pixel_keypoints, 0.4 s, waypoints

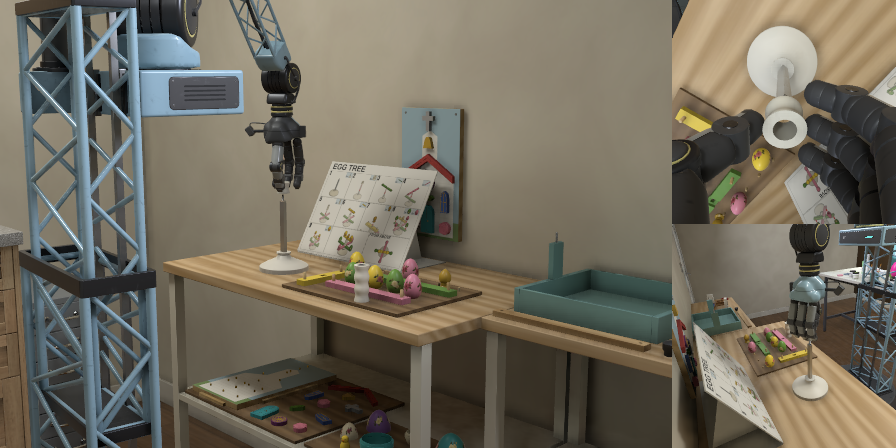R -142 -115 2430, 1 98 18, 24 -18 95, 32, tips 0 -28 176, 30 24 178, 0 27 179, -30 25 178. Camera 527, -1 -99 -16

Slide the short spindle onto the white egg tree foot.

R432431512443495510448492506t500502500i500500500m500497499r500499500
